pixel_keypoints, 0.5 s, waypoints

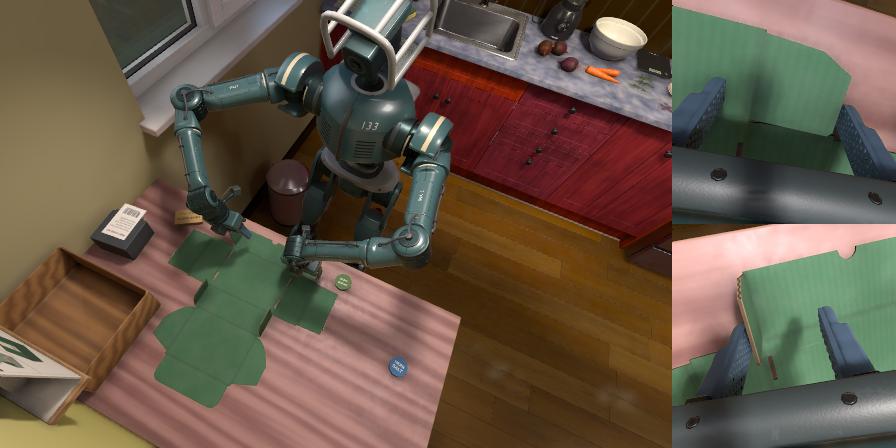R -304 27 1101, 24 43 87, 91 23 -36, 54. L -100 142 1113, 2 36 93, 92 36 -16, 90. Base. Camera 1047, 9 -52 -85

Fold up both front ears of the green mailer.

R394503533408525526424530524 L465551504485577504452555503 B500500500
